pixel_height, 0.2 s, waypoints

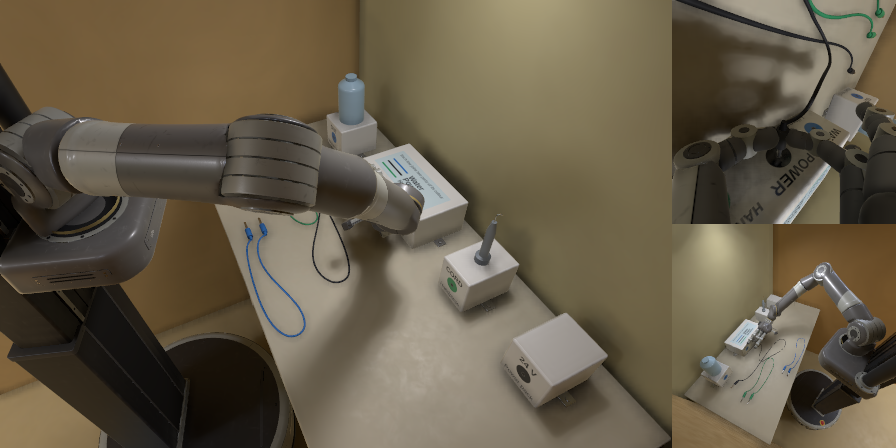R 67 766 789, -12 67 73, -36 -72 59, 6, tips 0 -18 158, 30 93 177, 0 12 160, -30 94 177. Base. Camera 816, -3 72 69, 100 3 0

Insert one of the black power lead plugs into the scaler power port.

R373204050500500500494t500513492i500500500m500480488r500501499 B500500500
